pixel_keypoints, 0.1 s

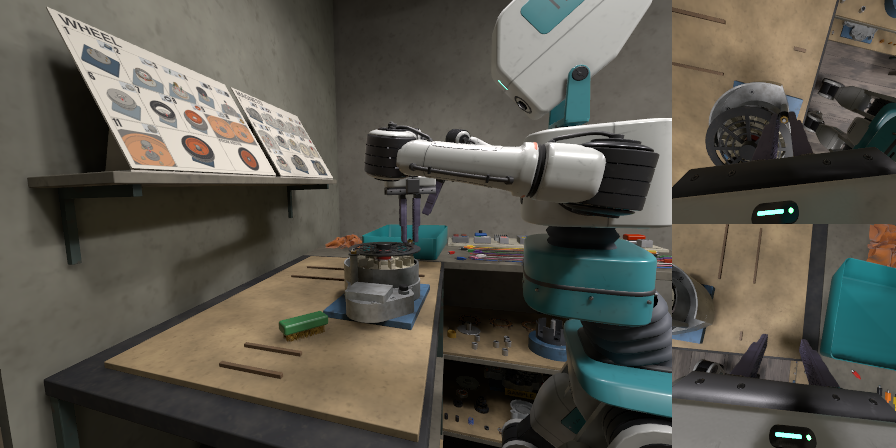R 323 -48 1115, -32 91 25, 37 -12 92, 60. L 202 37 864, 3 99 12, 100 -3 0, 19. Base. Camera 1153, -3 -99 -11

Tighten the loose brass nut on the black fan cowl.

R603430500 L572452499577517510567519488 B500500500
